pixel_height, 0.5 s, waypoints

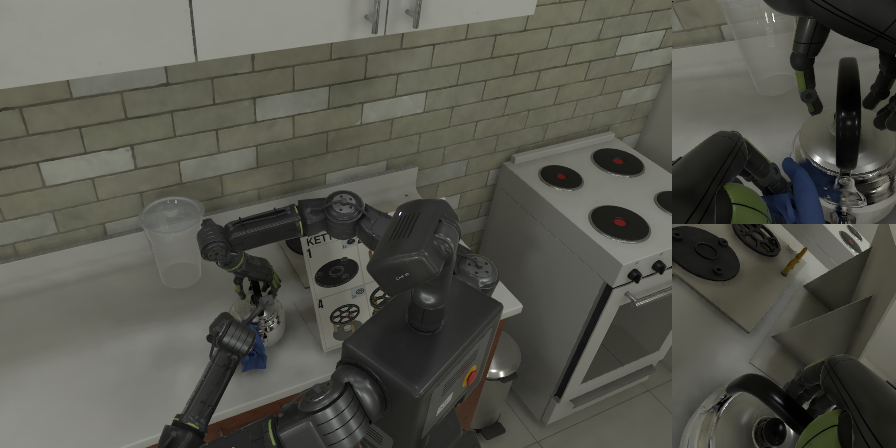R -151 1074 1043, -6 100 -4, 89 7 45, 47, tips 15 18 124, 21 75 125, 3 85 128, -13 76 122, -28 78 110. L -170 1124 941, 28 90 33, 74 2 -67, 1, tips 5 -36 125, 21 -47 124, 4 -58 129, -13 -49 122, -28 -48 109. Base. Camera 1206, 3 63 78, 100 -5 0

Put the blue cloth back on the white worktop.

R254259201501498499501t500498500i500502500m501492497r500502500l500502500 L223323081486518516499t511475492i498510496m500513494r501502499 B500500500
